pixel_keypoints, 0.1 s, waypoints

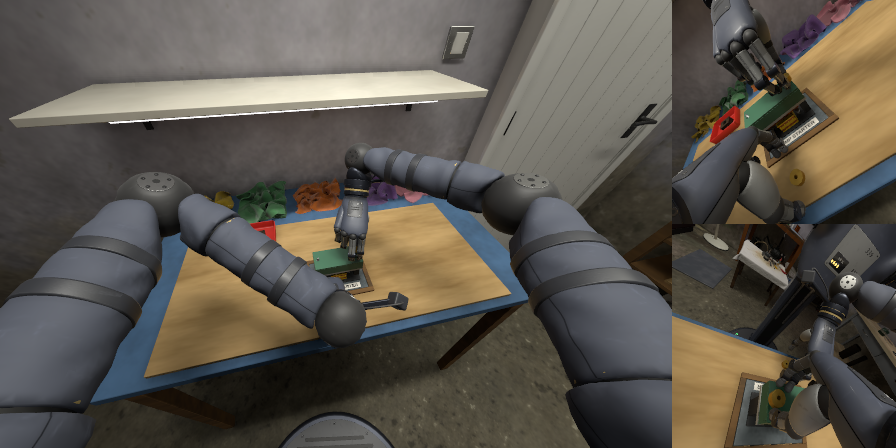R 53 63 579, -1 73 68, -16 67 -72, 29, tips 15 25 125, 24 69 126, 6 69 126, -10 40 66, -22 39 60. L -1 203 527, 0 73 69, 21 67 -71, 68, tips 15 -5 124, 24 -88 126, 7 -88 126, -10 -40 66, -22 -40 59. Base. Head -2 43. Camera 565, 0 -73 -69

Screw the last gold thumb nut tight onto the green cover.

R523482501521526496519544507t500500500m500500500r500500500l500500500 L498585500504657495495600504t500500500i500500500m500500500r500499499l501500499 B500500501 E499500
